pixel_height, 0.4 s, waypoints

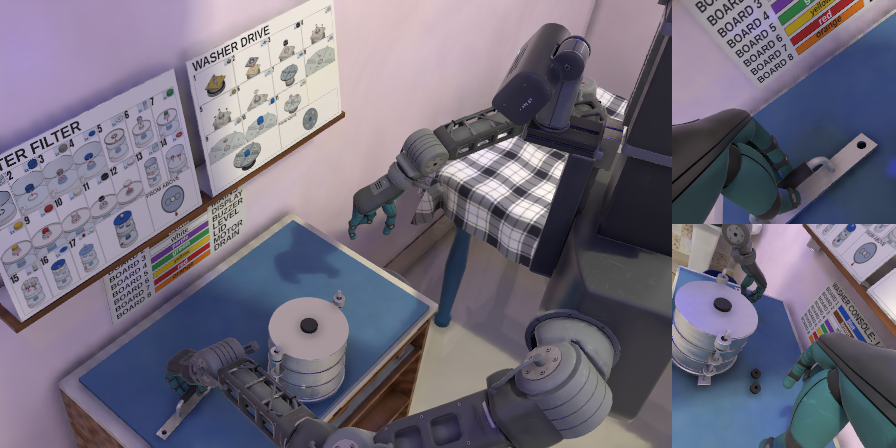R 150 1144 1197, 0 100 0, -96 0 -26, 40, tips 15 9 124, 15 84 126, 6 43 74, -10 40 66. L -203 1335 912, 0 100 0, 77 0 -64, 10, tips 16 -34 124, 21 -59 125, 4 -58 125, -12 -56 122. Base. Camera 1390, 5 68 73, 100 -7 0

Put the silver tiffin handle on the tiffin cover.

R369231246500500500499t500500500i500500500m500501499r500500499 L190365127500500500490t500480493i500512496m500506498r500503499 B500500500
